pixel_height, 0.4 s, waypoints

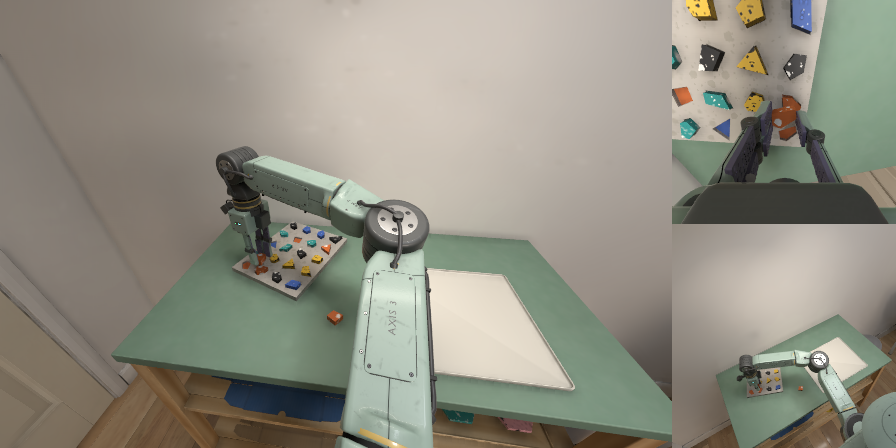R -207 424 512, 1 100 -1, -41 0 -91, 30. Base. Camera 492, 0 54 84, 100 0 0

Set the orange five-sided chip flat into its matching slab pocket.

R243255049500484501494 B500500500
